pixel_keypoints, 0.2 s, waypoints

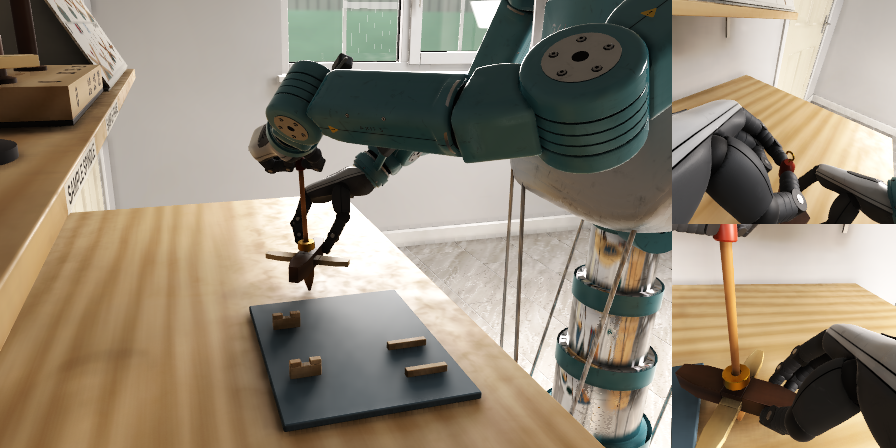R -32 31 916, -20 95 -24, -94 -12 33, 19, tips 15 29 124, 23 63 126, 6 63 125. L -49 -80 838, 37 37 85, 89 9 -44, 3, tips 18 -34 106, 18 -59 108, 7 -44 74. Base. Camera 388, 1 -95 -33

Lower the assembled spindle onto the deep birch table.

R494421500486528503471525497t504527490i498484494m500491496 L426352500471416501459415499t501493497i501507496m500500495 B500500500
